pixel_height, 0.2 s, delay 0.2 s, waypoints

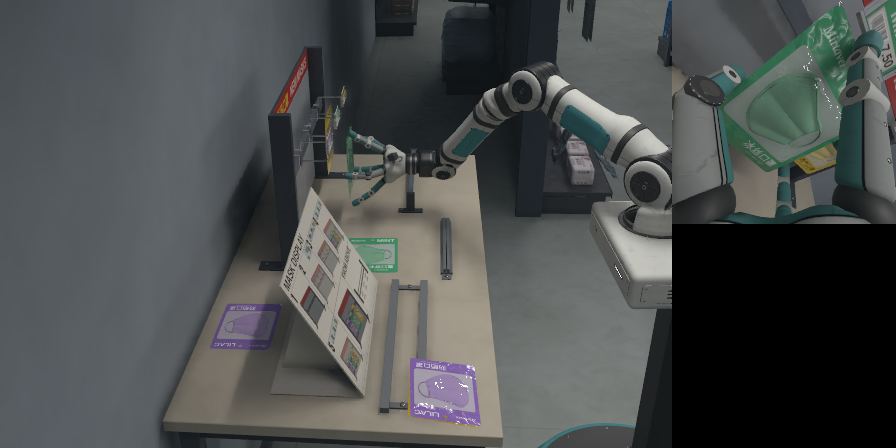R 4 893 1971, -99 0 11, 11 -1 99, 138, tips 0 -77 147, 104 -33 137, 45 63 147, -46 62 147, -104 -34 136. Base. Camera 1057, -2 48 88, 100 5 0

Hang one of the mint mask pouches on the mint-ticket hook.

R350163164500501500497t500503501i504499496m499498500r500499500l499499499 B499501500
